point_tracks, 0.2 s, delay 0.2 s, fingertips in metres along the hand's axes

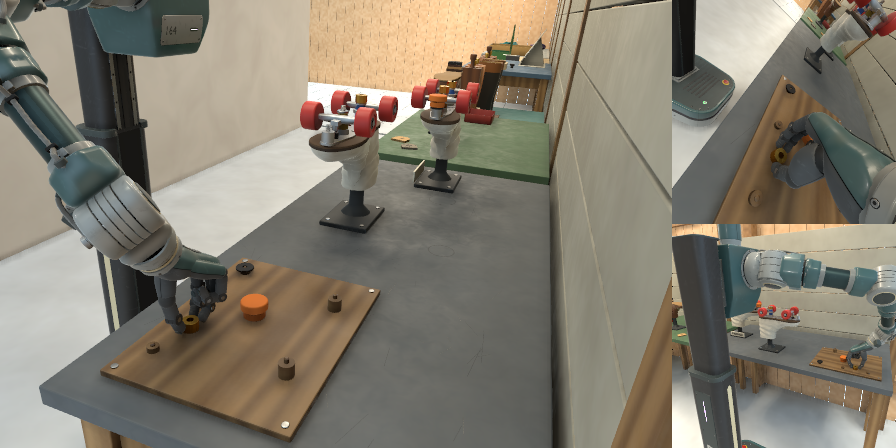R -210 134 722, -4 92 39, 45 -33 83, 22, tips 15 28 124, 24 65 125, 6 65 125, -10 40 66, -21 39 59. Base. Camera 1199, 5 -92 -40
0: (181.6, 240.6, 0.674)
1: (177.9, 323.8, 0.704)
2: (198.3, 309.5, 0.739)
3 thumb: (0.015, 0.028, 0.124)
4 index: (0.024, 0.065, 0.125)
5 middle: (0.006, 0.065, 0.125)
6 ring: (-0.010, 0.040, 0.066)
7 little: (-0.021, 0.039, 0.059)
base: (0.000, 0.000, 0.000)

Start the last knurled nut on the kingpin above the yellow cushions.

0: (181.5, 240.6, 0.674)
1: (183.1, 320.1, 0.713)
2: (193.3, 312.9, 0.730)
3 thumb: (0.018, 0.061, 0.111)
4 index: (0.022, 0.048, 0.119)
5 middle: (0.005, 0.049, 0.118)
6 ring: (-0.010, 0.040, 0.063)
7 little: (-0.021, 0.039, 0.056)
